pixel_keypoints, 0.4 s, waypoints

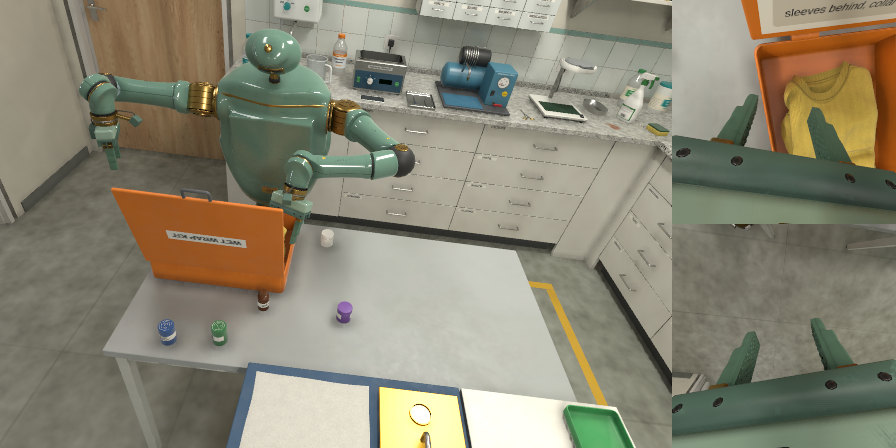R -663 -193 1260, -10 79 61, 27 61 -74, 59. L -154 33 1218, -28 91 30, -90 -36 25, 57. Base. Camera 941, 11 -78 -62

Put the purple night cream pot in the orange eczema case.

R271347500281394500278413500 L496474490473528483502539493
